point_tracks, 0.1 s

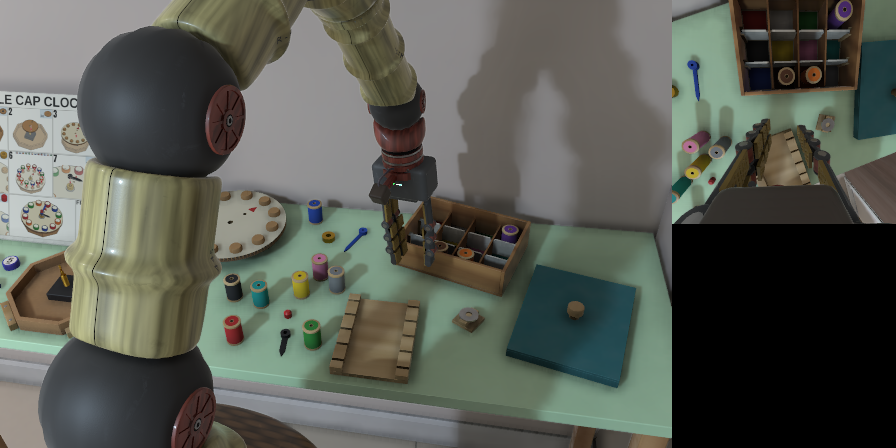R 132 46 1152, 15 81 56, 86 17 -48, 43. Base. Camera 843, -5 -79 -61
0: (405.8, 190.7, 1.084)
1: (395.8, 246.5, 1.167)
2: (429.6, 253.4, 1.137)
base: (0.000, 0.000, 0.000)

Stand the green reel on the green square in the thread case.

0: (381.2, 203.8, 1.063)
1: (370.5, 259.1, 1.147)
2: (404.4, 267.3, 1.118)
